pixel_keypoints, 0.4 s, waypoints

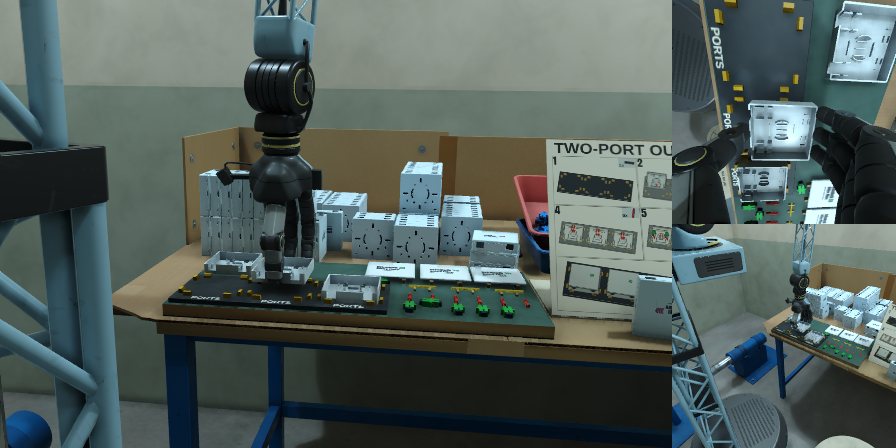R -87 58 989, -1 96 28, 13 -28 95, 82, tips 0 -56 176, 30 49 178, 0 49 178, -30 49 178. Base. Camera 339, 1 -98 -21

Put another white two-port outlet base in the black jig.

R445454472441577478452550467t500509500i500495500m500496501r500495500
